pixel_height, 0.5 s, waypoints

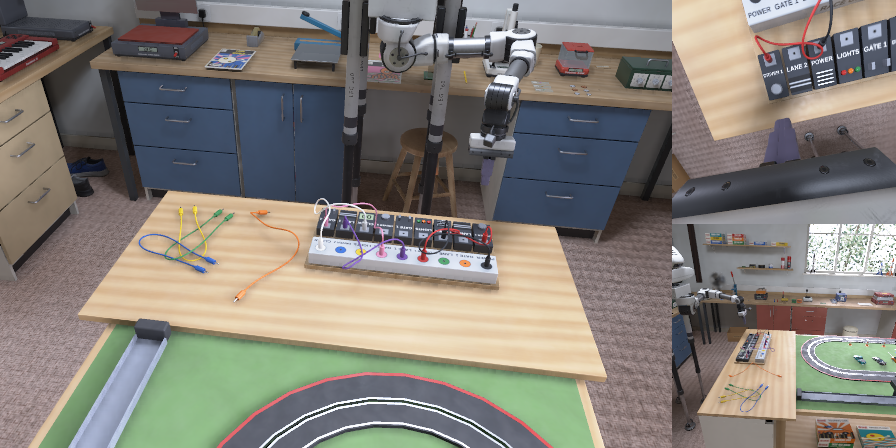R 419 727 1226, -2 99 -17, -99 1 15, 0. Base. Camera 890, 1 58 81, 100 -2 0

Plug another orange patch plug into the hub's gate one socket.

R486172187500500500500 B500500500
